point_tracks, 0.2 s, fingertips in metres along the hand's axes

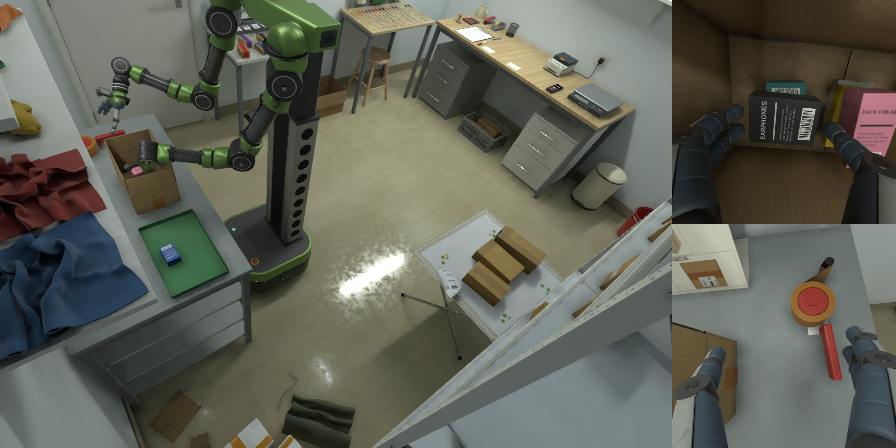R -1001 -452 1626, -59 72 36, -58 -69 43, 126, tips 0 -75 145, 12 74 146, -12 74 147. L -799 -179 1597, -22 64 74, -58 -70 43, 87, tips 0 53 145, 12 -51 147, -12 -52 147. Base. Camera 1333, 16 -61 -77
0: (117.2, 97.0, 1.582)
1: (112.1, 129.8, 1.594)
2: (101.7, 110.6, 1.657)
3 thumb: (0.000, -0.075, 0.145)
4 index: (0.012, 0.074, 0.146)
5 middle: (-0.012, 0.074, 0.147)
10: (145.2, 160.2, 1.508)
11: (145.1, 173.5, 1.620)
12: (154.2, 189.6, 1.574)
13 thumb: (0.000, 0.053, 0.145)
14 index: (0.012, -0.051, 0.147)
15 middle: (-0.012, -0.052, 0.147)
base: (0.000, 0.000, 0.000)

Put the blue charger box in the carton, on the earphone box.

0: (117.2, 97.0, 1.582)
1: (112.1, 129.8, 1.595)
2: (101.7, 110.6, 1.657)
3 thumb: (0.000, -0.076, 0.145)
4 index: (0.012, 0.073, 0.147)
5 middle: (-0.012, 0.073, 0.147)
10: (141.5, 148.2, 1.459)
11: (141.6, 162.8, 1.571)
12: (150.9, 179.1, 1.525)
14 index: (0.012, -0.052, 0.147)
